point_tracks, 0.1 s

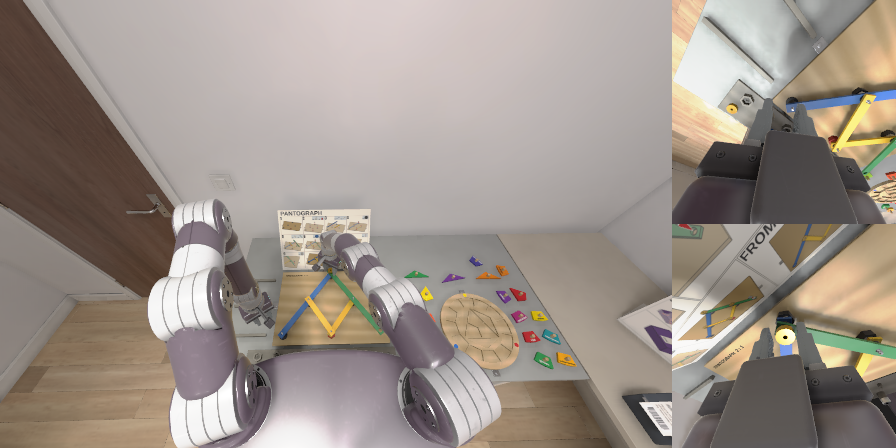R -25 209 1022, -1 67 74, 89 35 -31, 35. L -261 339 809, 0 67 74, 82 -43 38, 32. Base. Camera 956, 0 -67 -74
0: (329.2, 253.9, 0.933)
1: (324.2, 266.4, 1.030)
2: (334.9, 271.4, 1.013)
10: (253.7, 303.5, 0.720)
11: (269.3, 312.6, 0.819)
12: (255.7, 321.1, 0.799)
base: (0.000, 0.000, 0.000)

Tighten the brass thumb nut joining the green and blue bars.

0: (329.2, 254.1, 0.932)
1: (323.5, 269.3, 1.020)
2: (335.6, 268.7, 1.023)
10: (253.8, 303.6, 0.720)
11: (269.4, 312.6, 0.819)
12: (255.7, 321.1, 0.799)
